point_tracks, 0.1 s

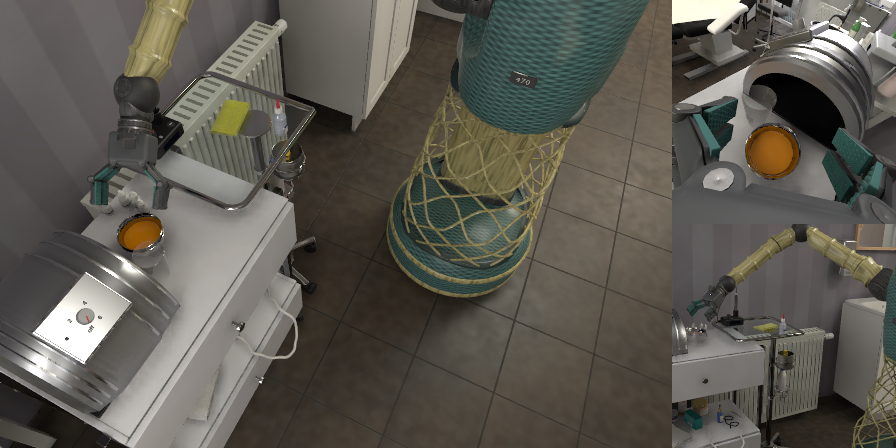R -419 -35 963, -8 100 2, -100 -8 2, 111. Camera 1718, 2 -55 -84
0: (132.4, 146.7, 0.960)
1: (160.5, 208.4, 0.961)
2: (96.4, 203.5, 0.964)

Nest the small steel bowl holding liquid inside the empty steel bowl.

0: (130.4, 126.5, 0.945)
1: (159.1, 189.1, 0.946)
2: (93.9, 184.3, 0.948)
